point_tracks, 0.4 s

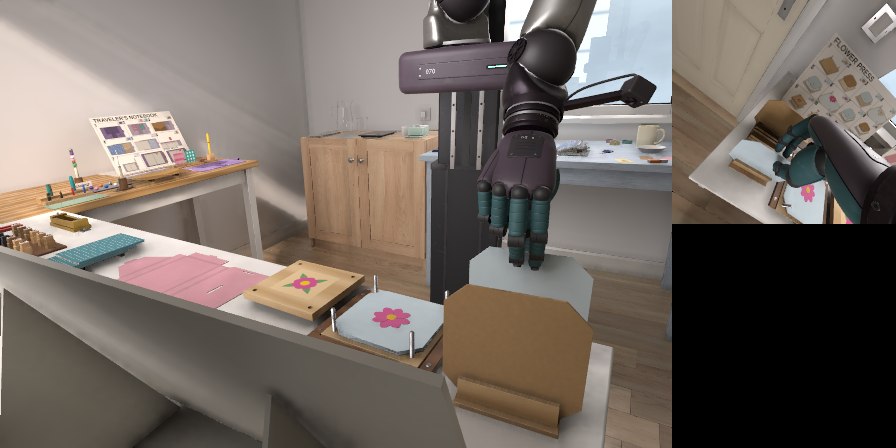R 221 32 477, 6 95 31, -51 30 -81, 12, tips 15 34 124, 24 60 126, 6 60 125, -10 40 66, -22 39 59. Base. Camera 331, -6 -95 -31
0: (536.5, 146.4, 0.440)
1: (529.0, 246.4, 0.490)
2: (525.4, 256.2, 0.464)
3: (0.015, 0.034, 0.124)
4: (0.024, 0.060, 0.126)
5: (0.006, 0.060, 0.125)
6: (-0.010, 0.040, 0.066)
7: (-0.022, 0.039, 0.059)
base: (0.000, 0.000, 0.000)

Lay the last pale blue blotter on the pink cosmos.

0: (536.3, 149.2, 0.440)
1: (528.4, 250.3, 0.487)
2: (525.9, 257.2, 0.469)
3: (0.015, 0.039, 0.124)
4: (0.024, 0.054, 0.126)
5: (0.006, 0.055, 0.125)
